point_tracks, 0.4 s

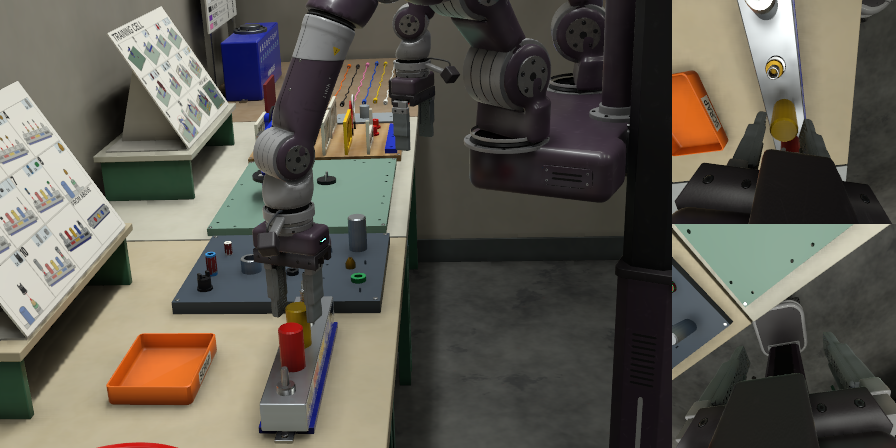R 154 -170 1844, 6 93 35, 50 -33 80, 94. L -55 117 1310, 6 94 35, 90 10 -43, 44. Base. Camera 648, -6 -94 -35
0: (411.9, 75.3, 1.802)
1: (400.8, 143.7, 1.798)
2: (426.3, 128.7, 1.889)
10: (289.2, 226.9, 1.268)
11: (316.0, 310.8, 1.297)
12: (275.8, 304.3, 1.324)
base: (0.000, 0.000, 0.000)

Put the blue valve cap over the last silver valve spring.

0: (412.1, 75.2, 1.802)
1: (401.0, 143.5, 1.798)
2: (426.5, 128.6, 1.889)
10: (285.7, 194.0, 1.274)
11: (313.4, 277.6, 1.304)
12: (271.5, 273.2, 1.327)
